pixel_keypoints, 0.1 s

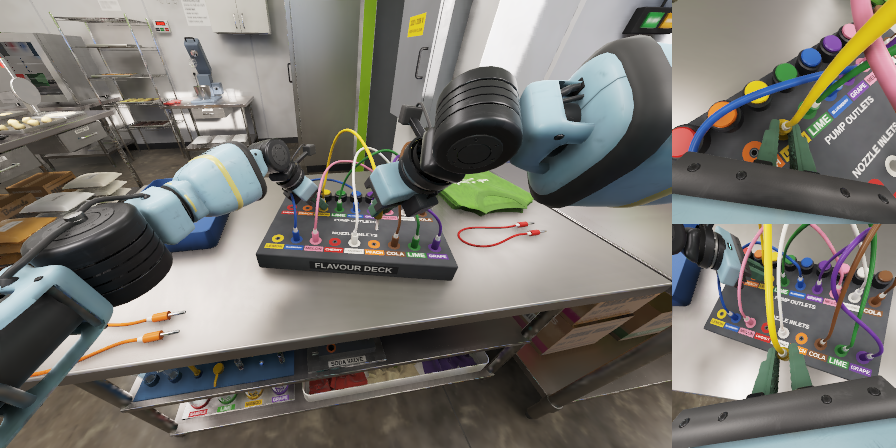R 80 -29 403, -24 32 92, 91 -26 33, 14. L -42 -57 643, 50 42 76, 57 50 -65, 14. Base. Head 0 37. Camera 1282, 0 -80 -60

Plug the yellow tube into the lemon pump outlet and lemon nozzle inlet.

R582423500538477506548473494 L458433499490475490479463508 B500500500 E499500
